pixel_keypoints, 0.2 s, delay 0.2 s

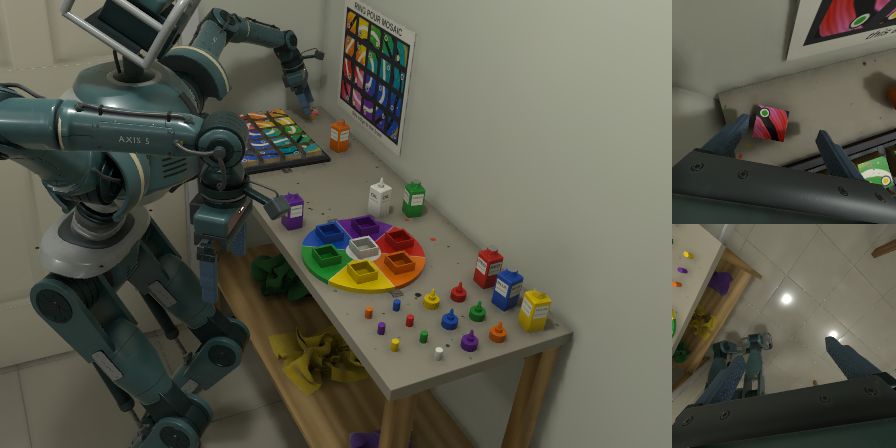R -161 66 1048, -7 84 53, -22 51 -83, 110. L -85 -368 2228, 32 81 49, -3 53 -85, 93. Base. Camera 923, 7 -84 -53

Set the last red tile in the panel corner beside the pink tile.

R388460500 L458279506471343506472321506 B500500500
